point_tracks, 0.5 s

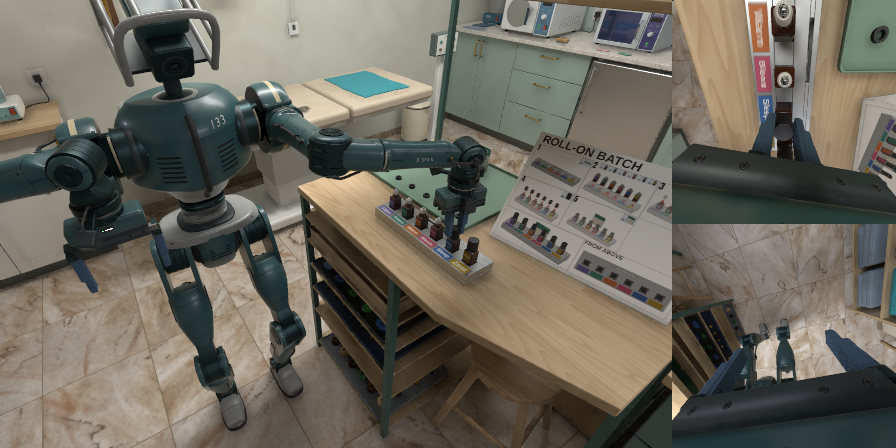R -362 82 673, 4 80 60, -86 33 -39, 110. L 294 14 952, 5 80 60, 95 -22 22, 24. Base. Camera 685, -4 -80 -60
0: (101.6, 214.2, 0.601)
1: (167.3, 256.3, 0.698)
2: (88.1, 284.5, 0.648)
10: (460.5, 187.6, 0.881)
11: (461.0, 226.8, 0.957)
12: (445.5, 230.8, 0.948)
base: (0.000, 0.000, 0.000)

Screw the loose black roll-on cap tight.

0: (101.4, 214.4, 0.601)
1: (167.1, 256.5, 0.698)
2: (87.9, 284.6, 0.648)
10: (460.0, 188.1, 0.881)
11: (456.3, 231.2, 0.946)
12: (449.1, 228.0, 0.958)
